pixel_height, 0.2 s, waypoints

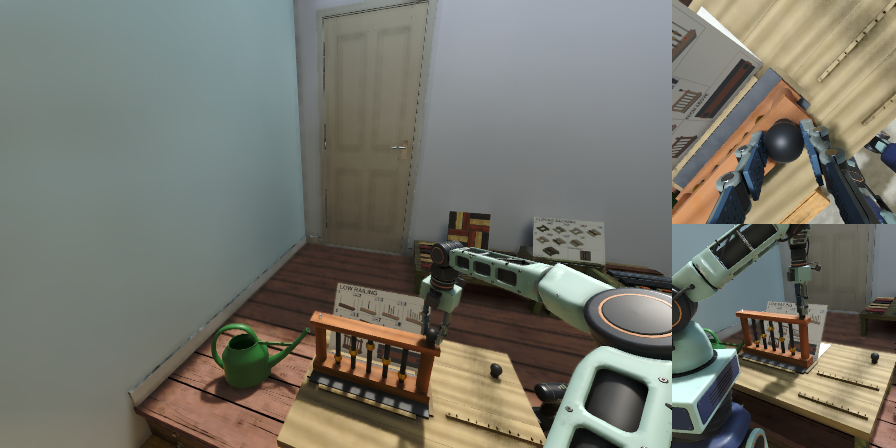R 305 567 549, 0 100 0, 65 0 -76, 37. Base. Camera 1066, 0 34 94, 100 0 0

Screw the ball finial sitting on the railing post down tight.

R431332498500553500464 B500500500
